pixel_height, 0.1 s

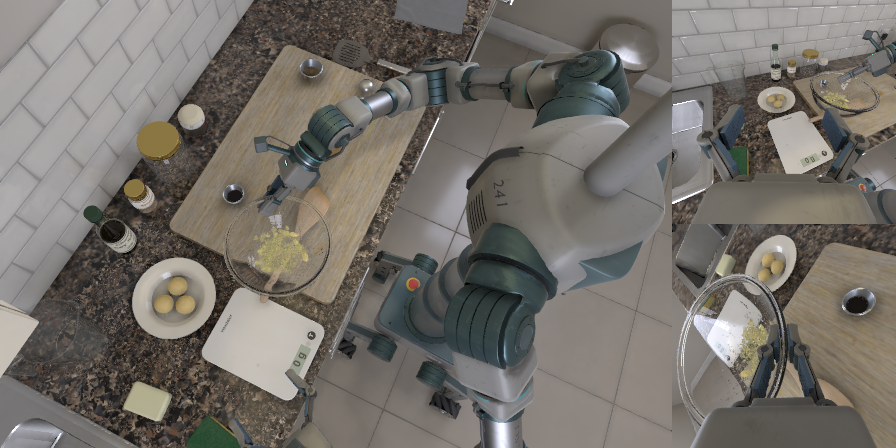R -117 933 404, -60 65 -47, -24 42 87, 8. L -90 795 27, -64 24 73, 75 1 66, 96. Camera 1075, 3 93 37, 100 -3 0

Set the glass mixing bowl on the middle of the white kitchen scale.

R255227144497495500492 L261395280500500500500
